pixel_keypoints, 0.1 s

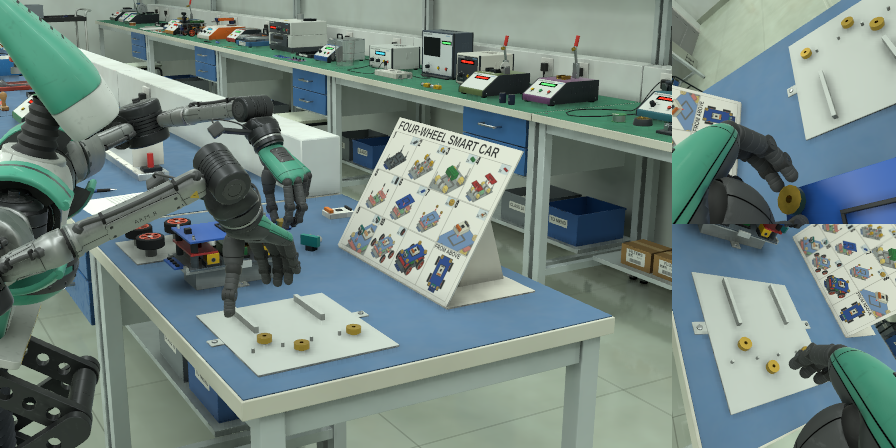R -117 98 1305, 1 96 27, 34 -25 91, 96, tips 15 -21 118, 21 114 119, 4 115 121, -12 116 117, -27 111 98. L -101 -10 1784, 0 96 28, -67 -21 71, 28, tips 16 -25 124, 24 -69 125, 7 -68 125, -10 -42 58, -22 -41 53. Base. Camera 583, -1 -96 -27

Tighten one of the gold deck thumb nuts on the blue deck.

R412479500t500501500i499500500m500500500r500500500l500502498 L445399500433490495459493504t499501500i499500500m500499500r500501506l501501503 B500500500
